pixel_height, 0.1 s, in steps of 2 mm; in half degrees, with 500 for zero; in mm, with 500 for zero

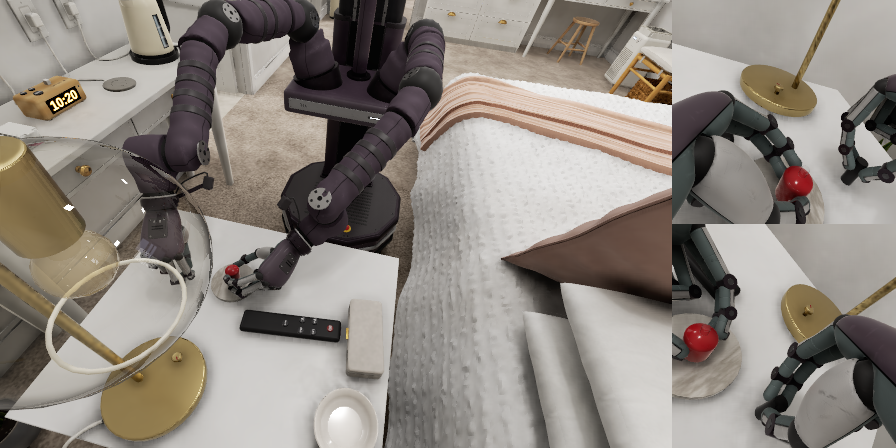R -279 591 377, 0 100 0, 21 0 -98, 5, tips 16 30 139, 23 50 140, 6 52 140, -9 32 65, -22 33 58. L -178 599 377, -84 53 8, 10 0 100, 23, tips 14 -20 139, 23 -58 141, 6 -57 140, -9 -32 67, -22 -32 60. Camera 1298, 6 74 67, 100 -8 0

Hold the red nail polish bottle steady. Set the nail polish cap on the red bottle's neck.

R185252376500485499495t500514496i498493497m500490495r500501497l500501497 L233260366499512500485t503471492i497516494m500513494r500499497l500499498
